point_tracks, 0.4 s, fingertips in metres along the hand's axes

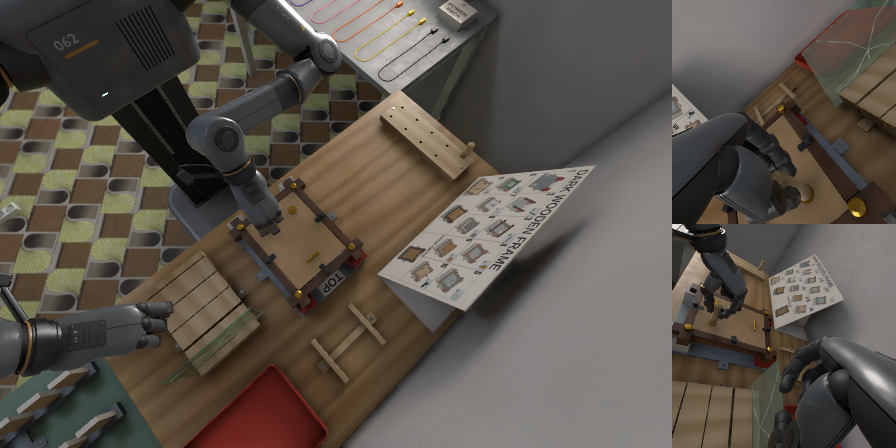R -306 164 522, -3 34 94, 97 -21 10, 9, tips 17 28 108, 25 64 109, 6 44 75, -13 40 66. L -166 -1 726, -3 33 94, -61 -75 25, 9, tips 17 -33 123, 25 -59 125, 6 -58 124, -13 -40 65. Base. Camera 805, 4 -34 -94
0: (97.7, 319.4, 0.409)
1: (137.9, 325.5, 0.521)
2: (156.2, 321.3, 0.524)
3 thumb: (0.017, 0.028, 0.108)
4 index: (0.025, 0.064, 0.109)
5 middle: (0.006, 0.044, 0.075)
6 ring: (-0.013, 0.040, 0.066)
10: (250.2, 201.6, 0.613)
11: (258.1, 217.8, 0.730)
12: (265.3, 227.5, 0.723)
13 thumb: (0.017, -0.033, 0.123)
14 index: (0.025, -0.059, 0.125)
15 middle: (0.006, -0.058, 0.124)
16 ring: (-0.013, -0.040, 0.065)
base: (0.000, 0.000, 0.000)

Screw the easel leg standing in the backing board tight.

0: (98.0, 318.9, 0.409)
1: (138.2, 325.2, 0.521)
2: (156.3, 321.0, 0.523)
4 index: (0.026, 0.064, 0.109)
6 ring: (-0.013, 0.041, 0.066)
10: (251.7, 200.7, 0.615)
11: (263.9, 217.9, 0.731)
12: (261.8, 226.1, 0.724)
13 thumb: (0.020, -0.060, 0.112)
14 index: (0.024, -0.043, 0.119)
15 middle: (0.006, -0.044, 0.118)
16 ring: (-0.013, -0.040, 0.061)
